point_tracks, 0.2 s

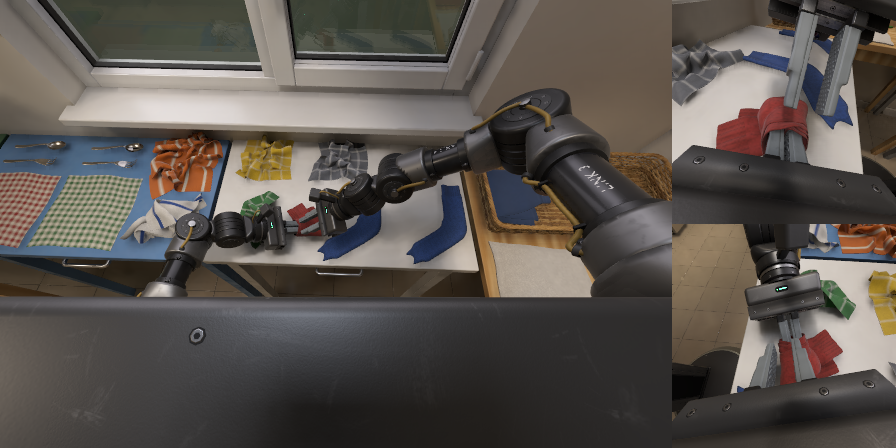R -83 4 736, -72 34 61, -21 -94 27, 22. L -88 9 791, 86 -3 50, 20 94 -29, 3. Base. Head 0 64. Camera 1539, 0 -44 -90
0: (336.3, 208.2, 0.663)
1: (305.7, 231.9, 0.731)
2: (303.0, 217.4, 0.742)
10: (263.4, 227.7, 0.731)
11: (305.3, 229.7, 0.788)
12: (303.9, 222.2, 0.794)
base: (0.000, 0.000, 0.000)
head: (0.001, 1.121)

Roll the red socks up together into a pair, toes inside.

0: (335.8, 208.6, 0.663)
1: (305.3, 232.3, 0.731)
2: (302.7, 217.8, 0.742)
10: (263.5, 227.8, 0.731)
11: (305.3, 230.1, 0.788)
12: (303.9, 222.2, 0.795)
